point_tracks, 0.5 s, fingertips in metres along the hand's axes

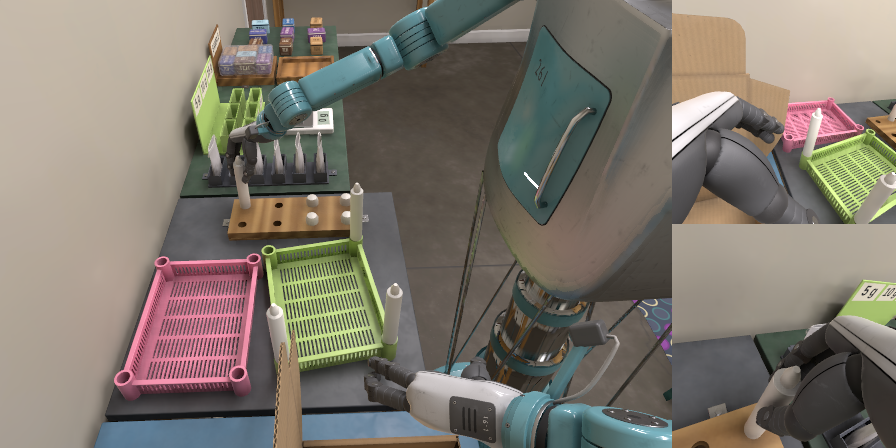R -215 -114 1043, -23 85 48, -69 -48 54, 20, tips 15 26 125, 21 62 126, 4 61 126. L 103 162 526, -3 0 100, 100 -4 3, 96, tips 15 12 123, 21 -106 124, 4 -106 125. Base. Camera 742, -1 -74 -68
0: (246.2, 120.9, 0.986)
1: (244.2, 176.0, 1.032)
2: (233.8, 168.3, 1.054)
3 thumb: (0.015, 0.026, 0.125)
4 index: (0.021, 0.062, 0.126)
5 middle: (0.004, 0.061, 0.126)
10: (456.6, 409.0, 0.406)
11: (476.9, 364.0, 0.528)
12: (374.9, 368.5, 0.525)
13 thumb: (0.015, 0.012, 0.123)
14 index: (0.021, -0.106, 0.124)
15 middle: (0.004, -0.106, 0.125)
base: (0.000, 0.000, 0.000)

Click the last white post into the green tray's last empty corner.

0: (245.2, 114.7, 0.976)
1: (241.0, 168.8, 1.027)
2: (235.0, 164.5, 1.039)
3 thumb: (0.016, 0.042, 0.121)
4 index: (0.020, 0.052, 0.123)
5 middle: (0.004, 0.058, 0.123)
